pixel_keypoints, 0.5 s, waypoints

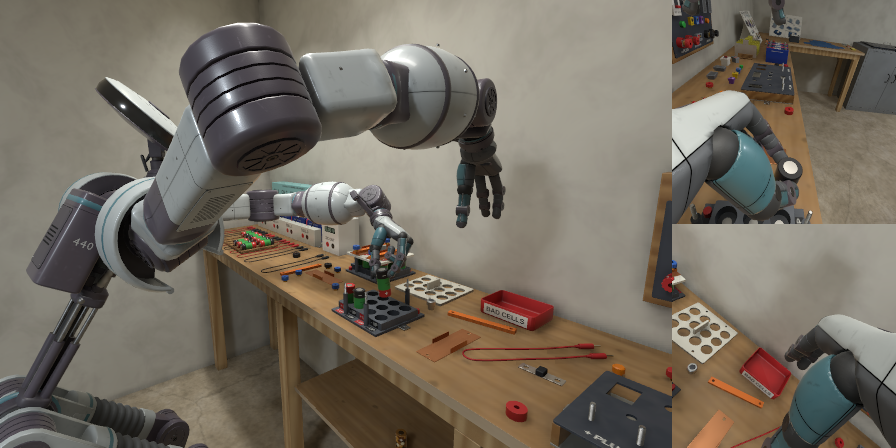R 308 -20 800, 3 98 20, 70 -17 70, 119, tips 21 -14 152, 30 130 154, 6 130 155. L 121 120 936, -33 87 -37, -77 -2 64, 10, tips 22 -39 152, 23 -83 154, 9 -56 79. Base. Camera 464, -3 -98 -20

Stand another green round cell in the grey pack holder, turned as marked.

R641402500 L561526506542583501549586508t504468487i506534487m500500500 B500500500
